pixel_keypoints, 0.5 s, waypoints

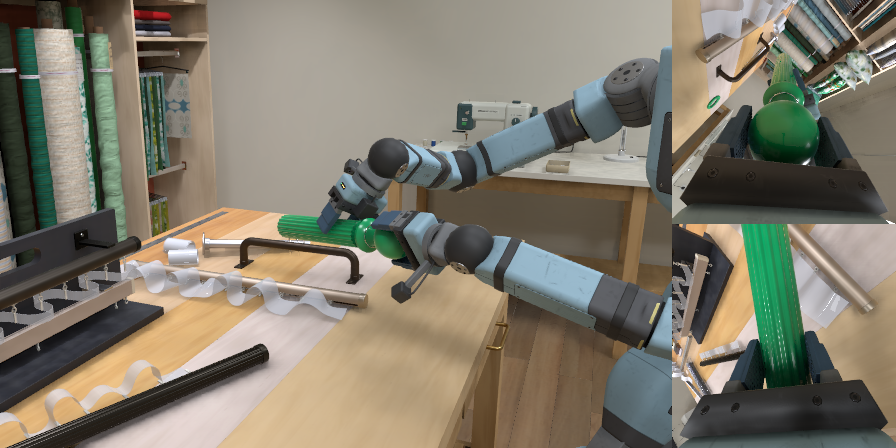R 0 8 1246, -57 75 34, 74 28 61, 49. L 100 26 1115, -61 -7 79, -46 -78 -43, 72. Camera 546, 0 -96 -27

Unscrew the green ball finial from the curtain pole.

R535433499488497502510510497 L608530497540529494574513501
